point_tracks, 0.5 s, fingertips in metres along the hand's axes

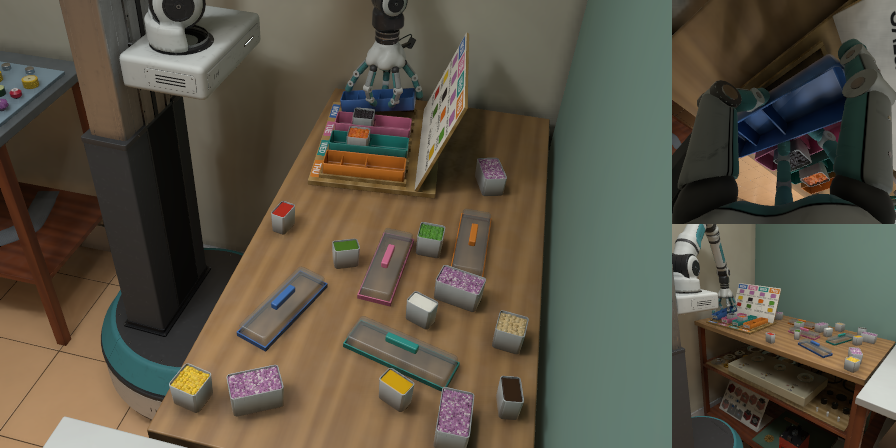R 124 -330 1781, -1 81 59, -14 58 -80, 61, tips 0 -40 146, 90 -29 144, 22 31 146, -22 30 146, -95 -31 143. Base. Camera 954, 2 -77 -64
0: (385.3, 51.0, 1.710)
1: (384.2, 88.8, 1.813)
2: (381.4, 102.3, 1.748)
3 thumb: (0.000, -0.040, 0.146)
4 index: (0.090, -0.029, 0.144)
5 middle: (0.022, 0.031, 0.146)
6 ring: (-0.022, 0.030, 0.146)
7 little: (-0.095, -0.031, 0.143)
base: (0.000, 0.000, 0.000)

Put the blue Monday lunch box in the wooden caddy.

0: (391.3, 51.7, 1.708)
1: (384.6, 90.2, 1.806)
2: (382.3, 101.2, 1.752)
3 thumb: (0.000, -0.025, 0.141)
4 index: (0.089, -0.029, 0.145)
5 middle: (0.023, 0.020, 0.144)
6 ring: (-0.021, 0.019, 0.142)
7 little: (-0.091, -0.030, 0.145)
